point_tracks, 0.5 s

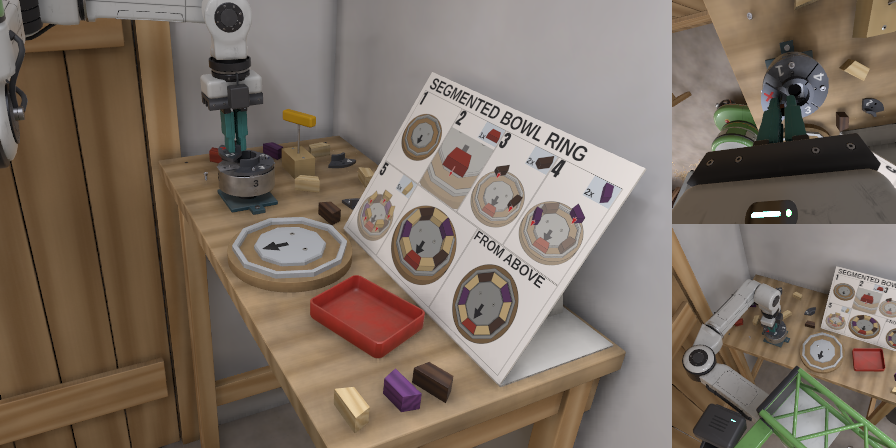R -179 -145 1110, -2 87 49, 90 -20 39, 10. Base. Camera 527, 4 -88 -48
0: (230.0, 75.6, 1.051)
1: (226.4, 143.3, 1.104)
2: (242.5, 140.8, 1.116)
base: (0.000, 0.000, 0.000)

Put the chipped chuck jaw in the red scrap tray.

0: (238.7, 87.5, 0.963)
1: (256.1, 153.9, 1.035)
2: (267.2, 149.5, 1.038)
